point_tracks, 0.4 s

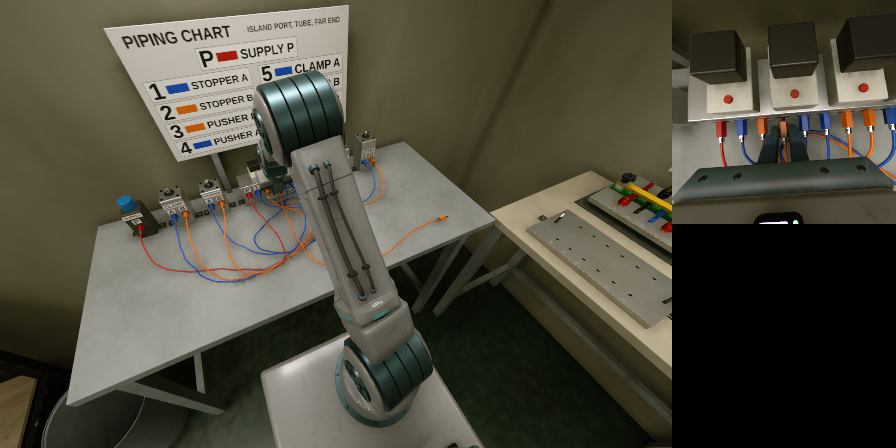R -199 -114 865, -18 31 94, 90 -32 28, 13. Base. Head -24 49. Camera 638, 0 -65 -76
0: (274.4, 171.5, 0.752)
1: (271.1, 190.5, 0.860)
2: (280.7, 187.6, 0.869)
base: (0.000, 0.000, 0.000)
head: (-0.421, 0.859)

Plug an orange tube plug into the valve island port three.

0: (273.7, 170.3, 0.757)
1: (272.3, 188.7, 0.866)
2: (278.1, 187.0, 0.872)
